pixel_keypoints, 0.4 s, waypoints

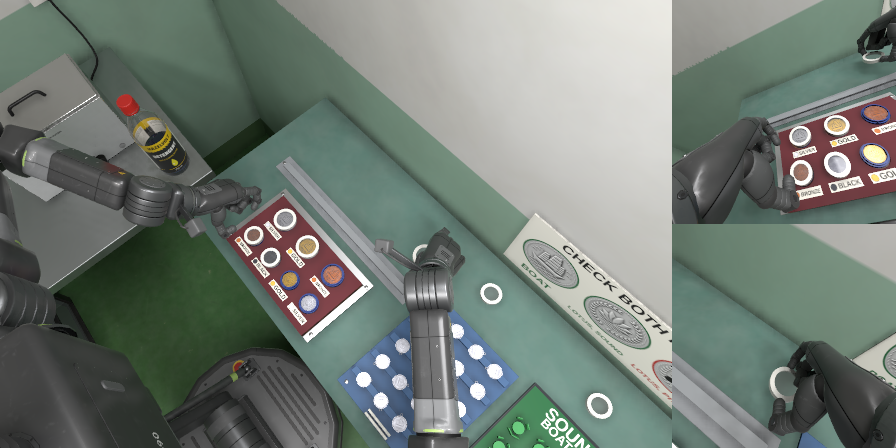R 182 69 915, -10 24 96, 63 -73 25, 29, tips 16 16 107, 16 78 107, 6 44 68, -10 41 61, -21 40 55. L -190 -7 927, 28 52 81, -64 73 -24, 30, tips 15 -16 107, 16 -78 107, 6 -44 74, -10 -40 66, -22 -39 60. Base. Camera 911, -9 -39 -92

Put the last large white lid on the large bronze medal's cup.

R556535474536566477548541477t500502499i500498499m500500500r500500500l500500500 L382444500400508499419480501t499500500i500500500m500501499r500500499l501500499
